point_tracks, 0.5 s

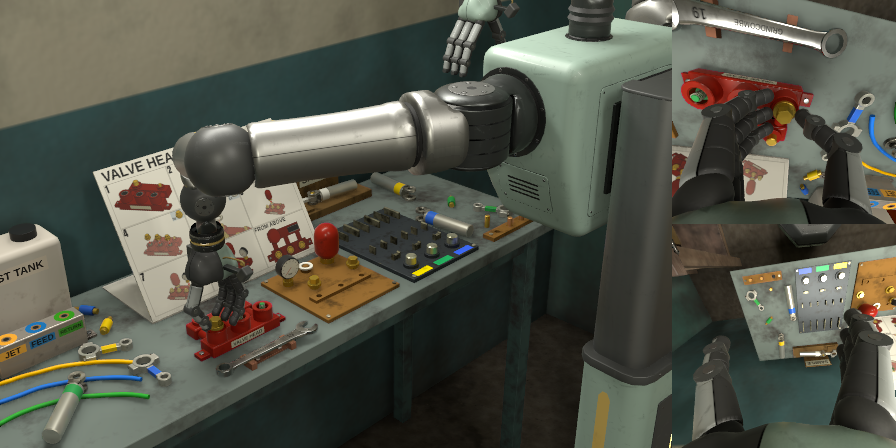R 299 -341 1788, 3 90 43, -77 30 -57, 126, tips 0 -75 145, 23 74 147, 0 74 147, -23 74 147. L -216 168 1541, 3 90 43, -66 34 -66, 25, tips 0 22 145, 23 -20 146, 0 -21 146, -23 -20 146. Base. Camera 873, -3 -90 -43
0: (481.1, 0.9, 1.736)
1: (501.7, 52.7, 1.830)
2: (454.4, 66.1, 1.747)
3: (0.000, -0.075, 0.145)
4: (0.023, 0.074, 0.147)
5: (0.000, 0.074, 0.147)
6: (-0.023, 0.074, 0.147)
10: (208.4, 257.5, 1.489)
11: (205.0, 321.8, 1.526)
12: (224.0, 311.3, 1.556)
13: (0.000, 0.022, 0.145)
14: (0.023, -0.020, 0.146)
15: (0.000, -0.021, 0.146)
16: (-0.023, -0.020, 0.146)
base: (0.000, 0.000, 0.000)

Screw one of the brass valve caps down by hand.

0: (481.1, 0.7, 1.737)
1: (501.6, 52.6, 1.830)
2: (454.3, 65.9, 1.747)
10: (209.2, 257.3, 1.489)
11: (217.6, 322.7, 1.522)
12: (213.4, 310.0, 1.561)
13: (0.000, 0.023, 0.145)
15: (0.000, -0.020, 0.146)
